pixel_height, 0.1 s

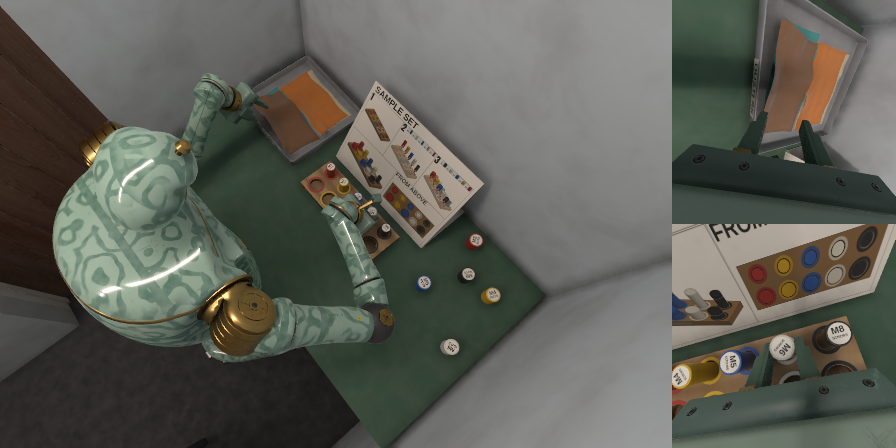R 96 1104 431, 47 82 32, 58 -1 -81, 29. L -253 1025 745, 41 85 32, 69 -52 50, 45. Base. Camera 1164, -1 94 34, 100 1 0

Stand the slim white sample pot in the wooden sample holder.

R370213057500500500497 L258111140 B500500500
